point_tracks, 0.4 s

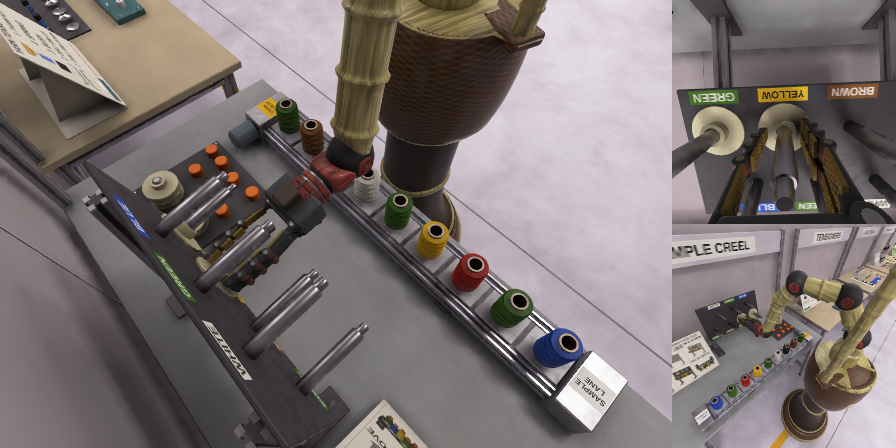R -176 68 629, -73 67 -13, 66 64 -39, 52. Base. Camera 820, -2 -50 -86
0: (281.6, 215.0, 0.644)
1: (214.9, 249.7, 0.643)
2: (239.4, 279.8, 0.615)
base: (0.000, 0.000, 0.000)

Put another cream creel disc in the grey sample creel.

0: (322.0, 178.6, 0.658)
1: (256.6, 212.5, 0.655)
2: (282.5, 240.3, 0.627)
